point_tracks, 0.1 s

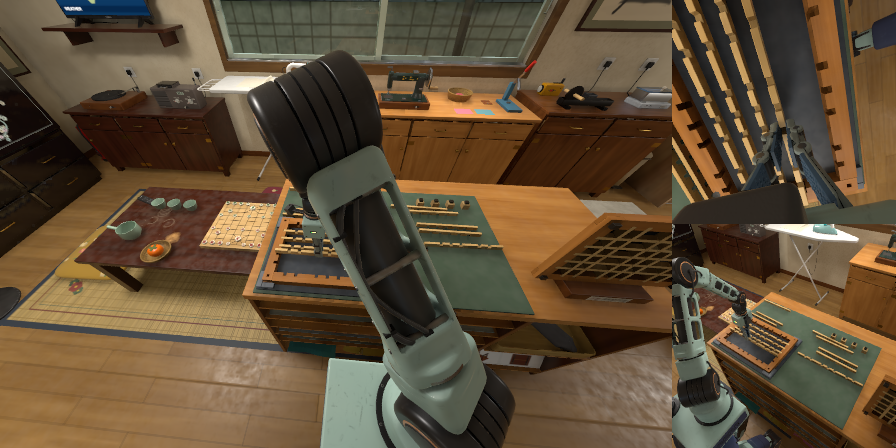R -57 89 756, 0 67 74, -9 74 -67, 9. Base. Head 5 48. Camera 695, 0 -67 -74
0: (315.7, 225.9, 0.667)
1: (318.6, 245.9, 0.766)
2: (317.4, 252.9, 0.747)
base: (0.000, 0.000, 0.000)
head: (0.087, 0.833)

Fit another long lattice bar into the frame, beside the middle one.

0: (315.7, 226.1, 0.668)
1: (318.4, 247.1, 0.764)
2: (317.6, 252.0, 0.750)
head: (0.088, 0.833)
